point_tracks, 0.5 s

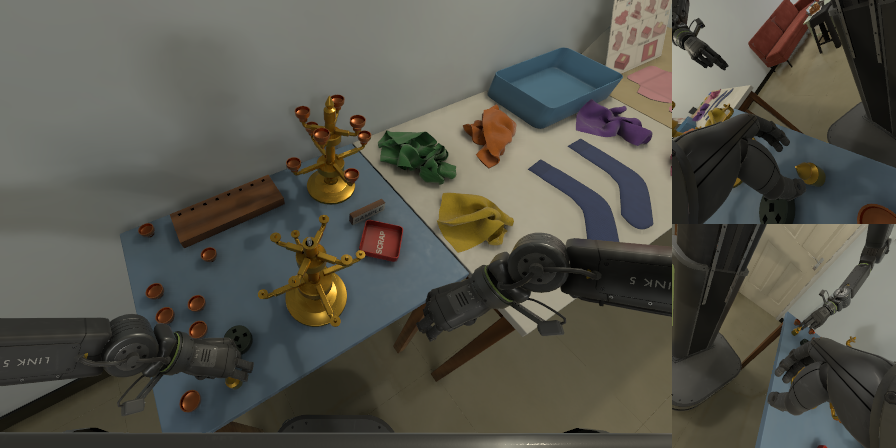R 181 182 544, 0 58 82, -97 21 -15, 20, tips 13 23 105, 20 56 105, 5 56 106, -8 34 55, -18 33 50. L -205 286 599, 1 58 81, -100 3 -1, 46, tips 13 -10 104, 20 -68 105, 5 -68 105, -8 -34 55, -18 -33 50. Base. Head 0 54. Camera 731, 0 -58 -81
0: (462.8, 302.5, 0.446)
1: (450.4, 325.2, 0.547)
2: (429.1, 331.3, 0.541)
3: (0.013, 0.023, 0.105)
4: (0.020, 0.056, 0.105)
5: (0.005, 0.056, 0.106)
6: (-0.008, 0.034, 0.055)
7: (-0.018, 0.033, 0.050)
10: (205.4, 359.0, 0.501)
11: (209.8, 373.9, 0.598)
12: (244.6, 372.9, 0.599)
13: (0.013, -0.010, 0.104)
14: (0.020, -0.068, 0.105)
15: (0.005, -0.068, 0.105)
16: (-0.008, -0.034, 0.055)
17: (-0.018, -0.033, 0.050)
base: (0.000, 0.000, 0.000)
head: (0.001, 0.950)

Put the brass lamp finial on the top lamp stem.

0: (463.0, 302.5, 0.446)
1: (450.7, 325.2, 0.547)
2: (429.1, 331.4, 0.541)
5: (0.005, 0.056, 0.105)
10: (207.4, 363.9, 0.521)
11: (211.1, 377.4, 0.618)
12: (244.8, 376.4, 0.619)
17: (-0.017, -0.033, 0.050)
head: (0.003, 0.949)
